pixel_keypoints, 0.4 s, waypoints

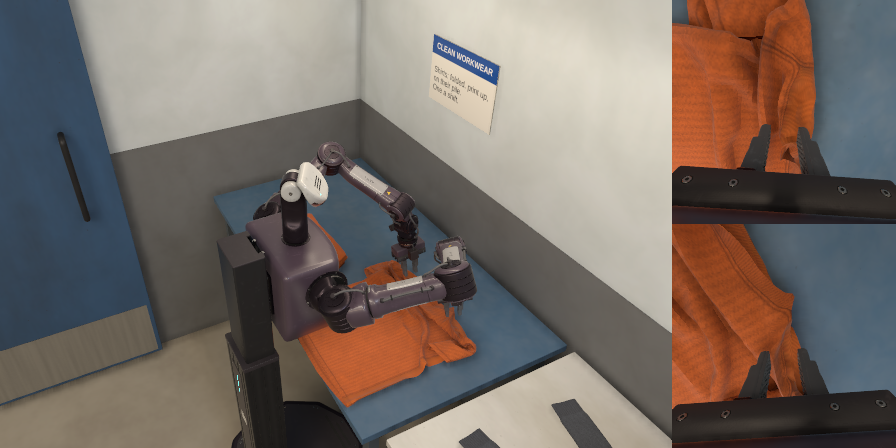R 385 289 1922, 11 76 65, 99 -12 -2, 30. L 264 166 2086, 13 83 55, 90 -33 28, 30. Base. Camera 2237, -1 -81 -58

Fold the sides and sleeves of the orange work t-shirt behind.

R615605521606642519621641518 L568537512576574511564580511 B500500500
